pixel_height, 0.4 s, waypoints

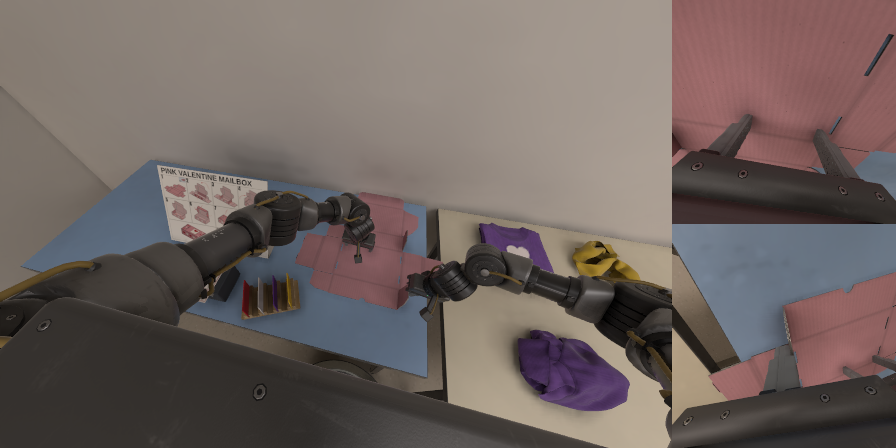R 243 710 274, -20 95 23, -94 -25 23, 0. L 91 758 481, 9 96 27, -95 0 30, 85. Base. Camera 775, 0 79 61, 100 0 0

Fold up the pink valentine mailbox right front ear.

R389290038502500508500 L357247005499500500501 B500500500
